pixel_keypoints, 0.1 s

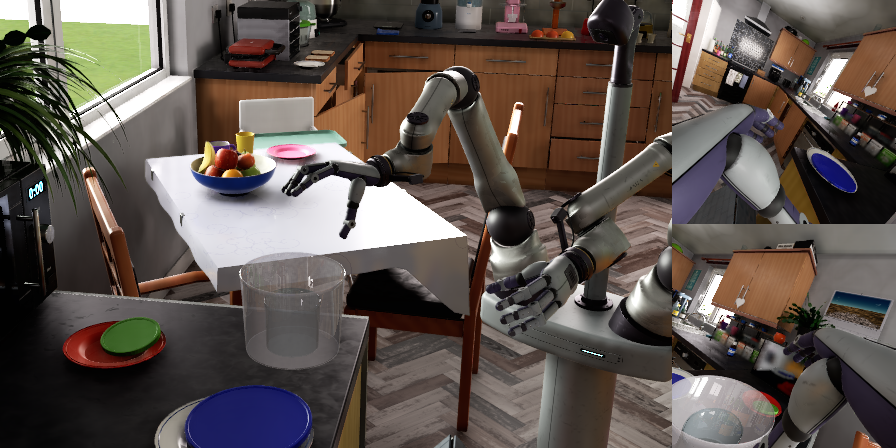R -33 -23 1801, -55 81 -21, -69 -58 -43, 106, tips 17 -18 132, 29 121 134, 5 122 135, -18 122 131. L 272 129 1571, -92 39 10, 2 -20 98, 106, tips 17 21 131, 29 -123 132, 6 -123 133, -18 -124 130. Camera 846, 1 -94 -35

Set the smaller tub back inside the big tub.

R518406505504505505462446503t500500500i500500500m500500500r500500500 L725572500654598500665629500t500500500i500500500m500500499r500499500
